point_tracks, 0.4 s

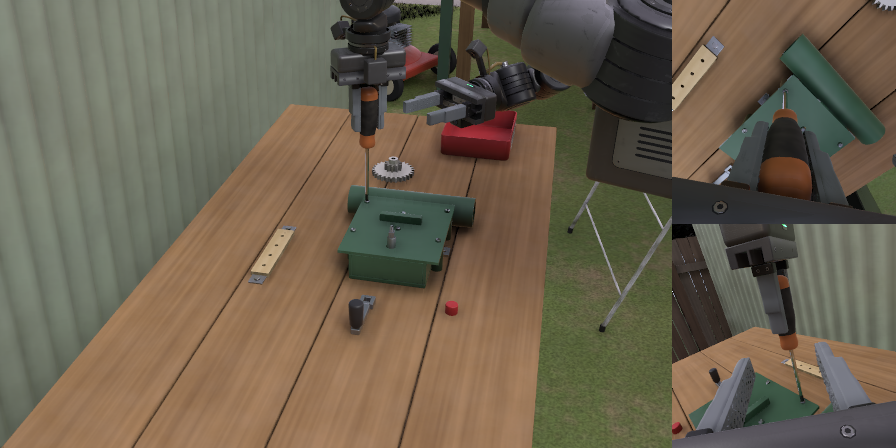R 145 -190 1409, -84 28 -47, -55 -41 73, 54. L 52 -166 1352, 1 89 46, 96 -15 25, 29. Base. Camera 721, -1 -87 -49
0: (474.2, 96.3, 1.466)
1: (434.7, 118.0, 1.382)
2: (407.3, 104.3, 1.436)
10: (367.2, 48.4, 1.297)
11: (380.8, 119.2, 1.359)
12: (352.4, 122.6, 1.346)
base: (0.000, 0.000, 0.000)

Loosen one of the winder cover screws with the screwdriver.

0: (474.2, 96.6, 1.466)
1: (434.7, 118.2, 1.383)
2: (407.3, 104.6, 1.437)
10: (366.0, 49.5, 1.295)
11: (369.1, 119.1, 1.362)
12: (365.2, 123.7, 1.345)
